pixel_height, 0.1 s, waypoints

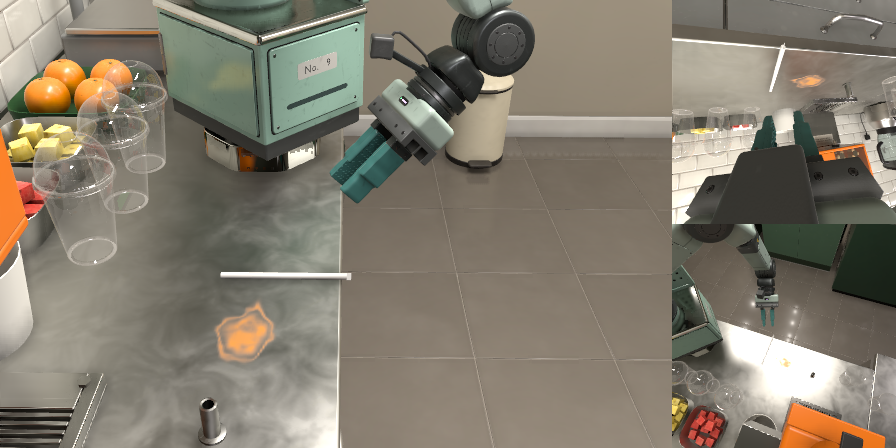R 16 403 690, -70 67 -25, 34 1 -94, 27. Camera 534, 0 56 83, 100 0 0

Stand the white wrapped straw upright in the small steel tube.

R325209098499519504500
